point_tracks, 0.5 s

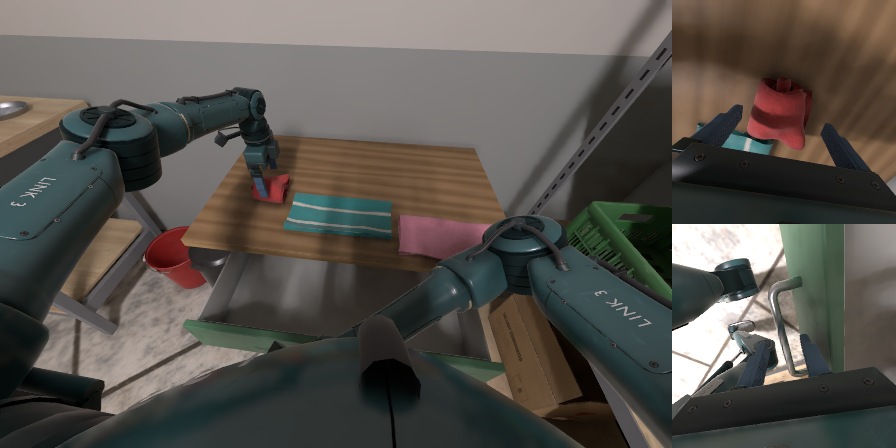R -8 296 488, 5 54 84, 13 -84 53, 44. L -189 -128 710, 2 64 77, 5 -77 64, 110. Base. Camera 1294, 0 -68 -73
0: (326.6, 373.7, 0.387)
1: (328.7, 395.8, 0.471)
2: (333.3, 357.5, 0.505)
10: (257.0, 139.3, 0.618)
11: (272.6, 163.2, 0.751)
12: (262.4, 193.5, 0.668)
base: (0.000, 0.000, 0.000)

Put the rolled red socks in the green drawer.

0: (324.9, 362.9, 0.336)
1: (327.8, 390.2, 0.419)
2: (333.1, 347.9, 0.453)
10: (261.5, 154.8, 0.653)
11: (275.7, 174.9, 0.787)
12: (266.3, 205.1, 0.704)
